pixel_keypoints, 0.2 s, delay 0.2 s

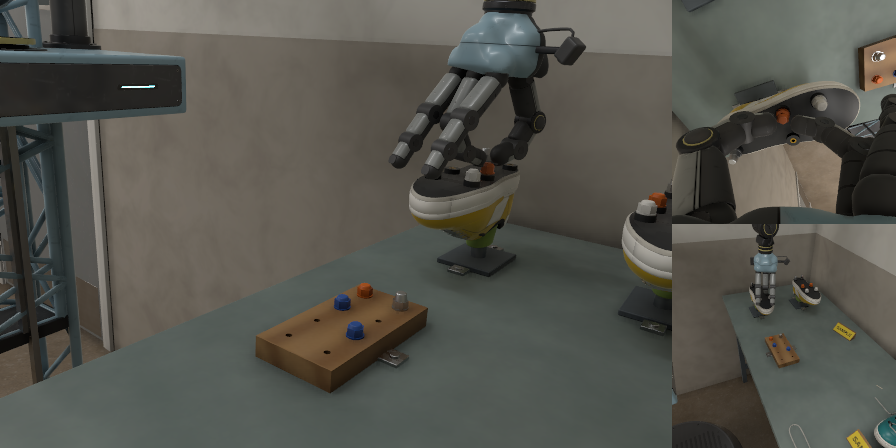R 190 -77 709, -6 95 30, -86 11 -51, 15, tips 0 -20 158, 30 116 164, 0 18 160, -30 116 164. Camera 1083, 6 -95 -30

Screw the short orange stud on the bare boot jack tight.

R664259499650403512650411486t500500500i500508494m500500500r500509493
